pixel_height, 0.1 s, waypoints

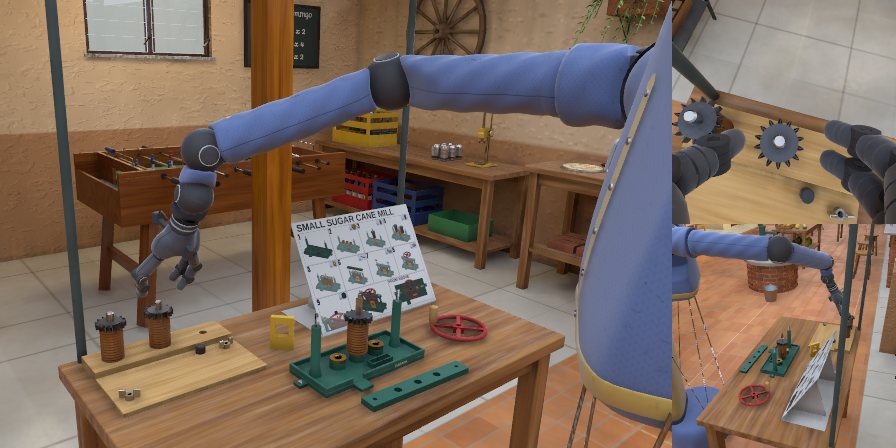R -380 509 1272, -38 87 32, 62 -1 78, 71, tips 0 -47 176, 15 46 178, -15 46 178. Base. Camera 685, 1 27 96, 100 -3 0

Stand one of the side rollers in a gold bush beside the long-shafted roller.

R157284175500500501501t500500500i500500500m500500500 B500500500
